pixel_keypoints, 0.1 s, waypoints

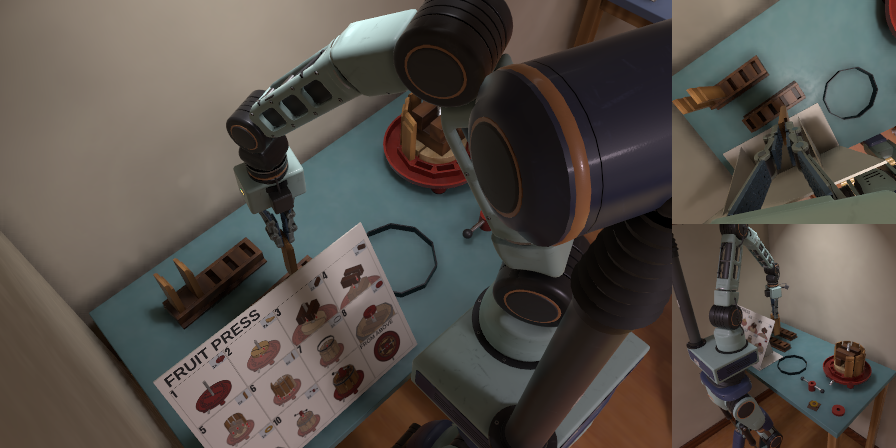R -94 18 1091, 5 57 82, 89 -39 22, 8. Base. Camera 1919, -7 -57 -82

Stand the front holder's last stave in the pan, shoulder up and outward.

R455434512458500513469494510 B500500500
